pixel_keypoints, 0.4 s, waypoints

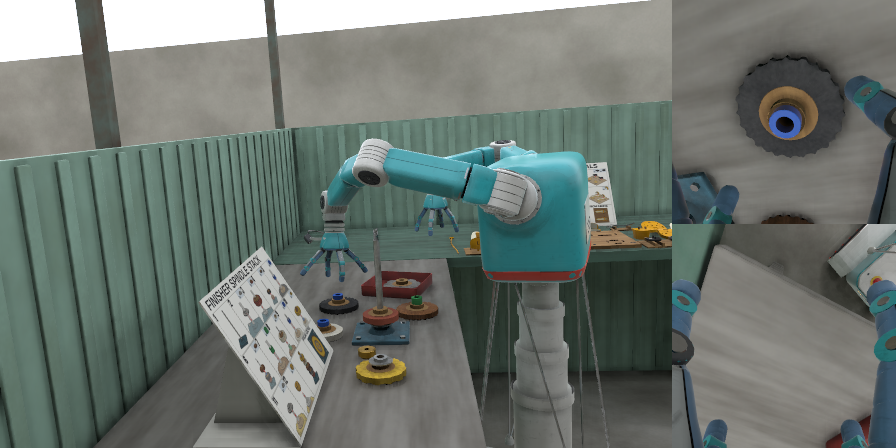R 359 17 2139, 7 98 17, -43 18 -88, 126, tips 0 -73 123, 73 0 123, 0 72 123, -72 0 123. L -4 150 1744, 1 100 3, -34 -3 94, 102, tips 0 58 123, 96 0 108, 0 -58 123, -96 0 109. Base. Camera 1324, -7 -98 -17

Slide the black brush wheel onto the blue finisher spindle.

R597456500t500500500i499500500m500500500r500500500 L499519510490578507505582502t500500500i500500500m500500500r500500500 B500500500
